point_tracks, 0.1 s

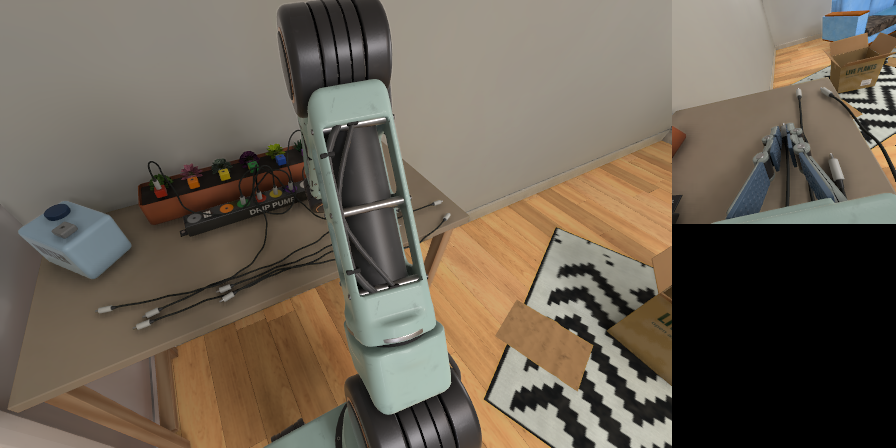R 167 -55 818, 70 3 72, 56 61 -57, 11. Base. Camera 1347, 0 -70 -71
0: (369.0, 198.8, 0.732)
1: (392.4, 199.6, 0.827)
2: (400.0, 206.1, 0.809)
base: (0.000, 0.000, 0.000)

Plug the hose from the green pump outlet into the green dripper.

0: (368.2, 188.6, 0.713)
1: (393.6, 193.1, 0.804)
2: (398.2, 197.7, 0.793)
